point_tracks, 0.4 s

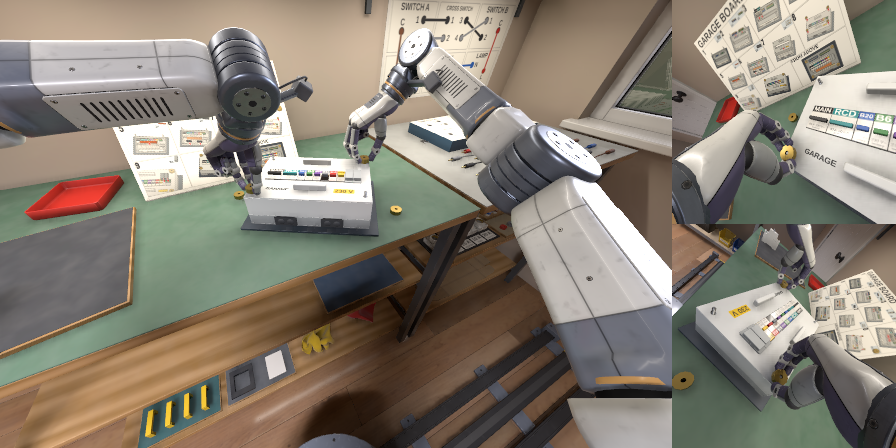R 70 -168 557, -1 75 66, -98 11 -14, 18, tips 17 30 124, 24 62 125, 6 62 125, -10 43 56, -22 42 51. L -172 -79 454, 0 75 66, 73 45 -51, 18, tips 15 -30 124, 24 -62 126, 6 -63 125, -10 -43 56, -22 -42 51. Base. Head -2 41. Camera 336, 0 -75 -66
0: (368.4, 101.8, 0.478)
1: (370.6, 154.7, 0.560)
2: (355.9, 155.8, 0.554)
3: (0.017, 0.030, 0.124)
4: (0.024, 0.062, 0.125)
5: (0.006, 0.062, 0.125)
6: (-0.010, 0.043, 0.056)
7: (-0.022, 0.042, 0.051)
10: (232.1, 121.9, 0.375)
11: (255.2, 187.4, 0.445)
12: (245.3, 180.7, 0.464)
13: (0.015, -0.030, 0.124)
14: (0.024, -0.062, 0.126)
15: (0.006, -0.063, 0.125)
16: (-0.010, -0.043, 0.056)
17: (-0.022, -0.042, 0.051)
base: (0.000, 0.000, 0.000)
head: (-0.036, 0.720)

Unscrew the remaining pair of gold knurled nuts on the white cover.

0: (367.7, 101.9, 0.477)
1: (371.4, 155.8, 0.555)
2: (355.1, 155.0, 0.558)
3: (0.017, 0.027, 0.124)
4: (0.024, 0.065, 0.125)
5: (0.006, 0.065, 0.125)
7: (-0.021, 0.041, 0.052)
10: (232.3, 121.8, 0.376)
11: (252.6, 188.5, 0.442)
12: (247.7, 179.5, 0.468)
13: (0.015, -0.027, 0.124)
14: (0.024, -0.065, 0.125)
15: (0.006, -0.065, 0.125)
17: (-0.021, -0.041, 0.051)
